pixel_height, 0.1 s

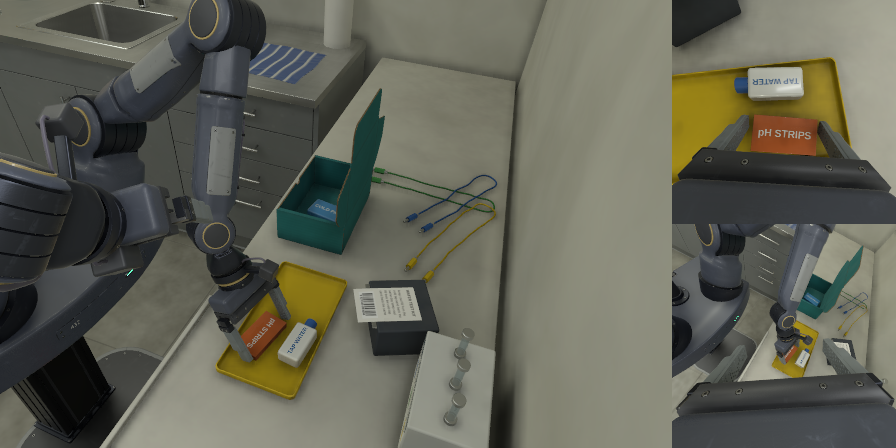R -188 355 387, 9 68 73, 95 -28 15, 110. L -88 699 493, 39 89 -25, -54 0 -84, 99. Base. Camera 720, 4 66 75, 100 -6 0

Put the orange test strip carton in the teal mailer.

R153227365500500500500 L265332021500500500497
